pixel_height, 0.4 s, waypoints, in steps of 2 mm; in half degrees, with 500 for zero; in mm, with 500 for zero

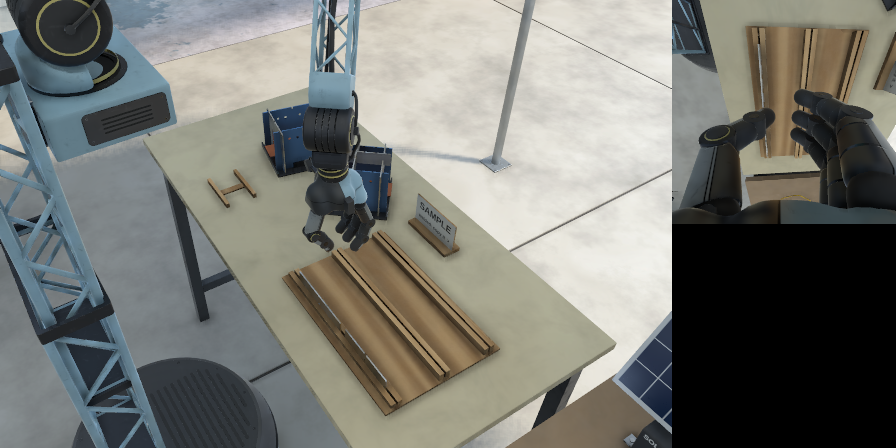R 4 886 931, 6 100 4, 87 -7 49, 22, tips 0 -24 176, 30 21 178, 0 21 178, -30 21 178. Camera 1940, 0 67 74, 100 0 0

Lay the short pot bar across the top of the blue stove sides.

R358301501499497501499t500500500i500500500m500500500r500500500
